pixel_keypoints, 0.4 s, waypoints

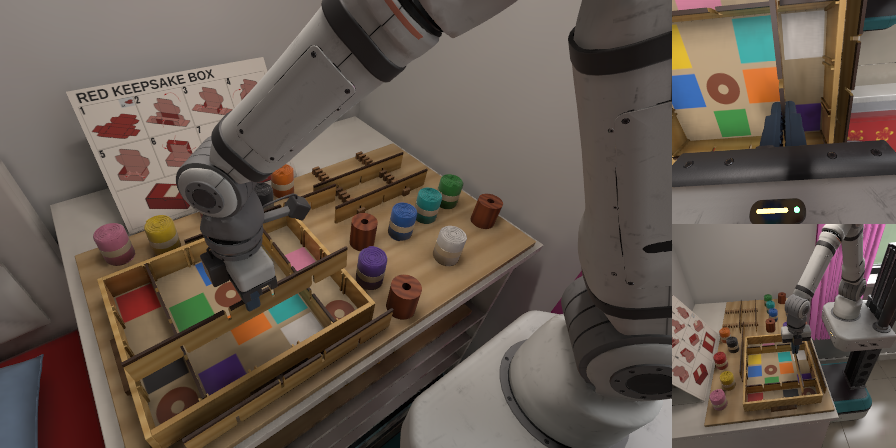R -126 111 548, -2 72 69, 58 57 -58, 3. Base. Camera 593, 5 -73 -68

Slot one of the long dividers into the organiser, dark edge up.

R401535511412609508417622513 B500500500
